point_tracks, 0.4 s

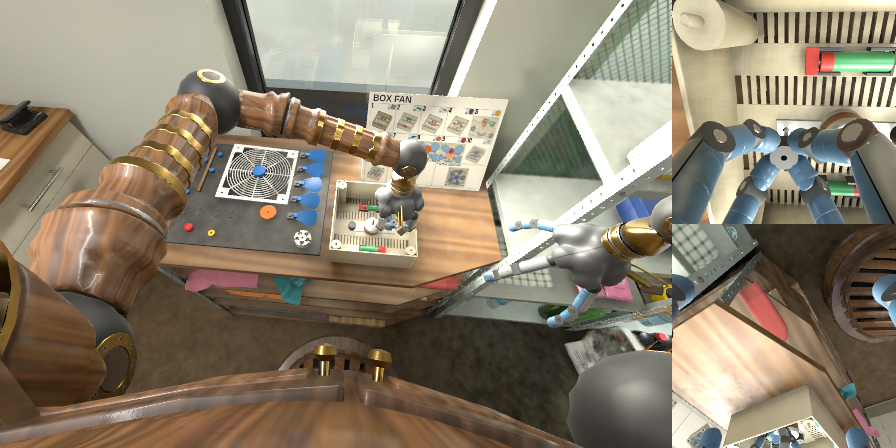R 448 107 636, -14 40 91, -98 8 -18, 195, tips 0 -110 179, 109 0 179, 0 109 179, -109 0 179. L 180 -5 874, 6 50 86, -77 58 -28, 17, tips 0 19 177, 19 0 178, 0 -18 178, -18 0 178. Base. Head 6 60. Camera 819, 0 -49 -87
0: (582.7, 254.3, 0.527)
1: (572.5, 265.1, 0.655)
2: (491.3, 275.6, 0.616)
3: (0.000, -0.110, 0.179)
4: (0.109, 0.000, 0.179)
5: (0.000, 0.109, 0.179)
6: (-0.109, 0.000, 0.179)
10: (397.9, 199.4, 0.770)
11: (388.5, 224.9, 0.868)
12: (397.1, 218.0, 0.879)
13: (0.000, 0.019, 0.177)
14: (0.019, 0.000, 0.178)
15: (0.000, -0.018, 0.178)
16: (-0.018, 0.000, 0.178)
base: (0.000, 0.000, 0.000)
head: (0.098, 1.050)

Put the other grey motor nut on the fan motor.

0: (582.5, 254.2, 0.527)
1: (572.4, 265.0, 0.655)
2: (491.1, 275.5, 0.616)
10: (396.3, 202.9, 0.787)
11: (388.9, 226.2, 0.888)
12: (394.0, 222.0, 0.894)
13: (0.000, 0.005, 0.169)
14: (-0.004, -0.002, 0.164)
15: (-0.001, 0.002, 0.165)
16: (0.004, 0.002, 0.164)
head: (0.096, 1.050)
